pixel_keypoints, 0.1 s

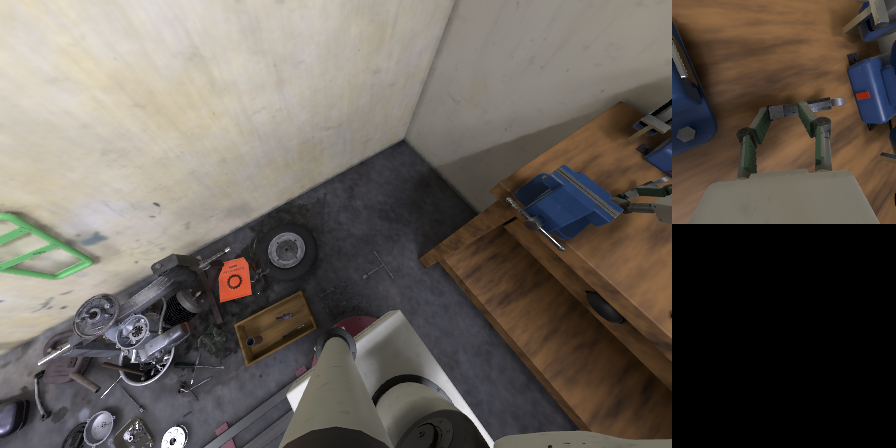R 762 -71 579, 24 -27 93, 82 -47 -34, 42. Base. Camera 1423, 0 -40 -92

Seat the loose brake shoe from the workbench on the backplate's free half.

R850485511778468501807450501
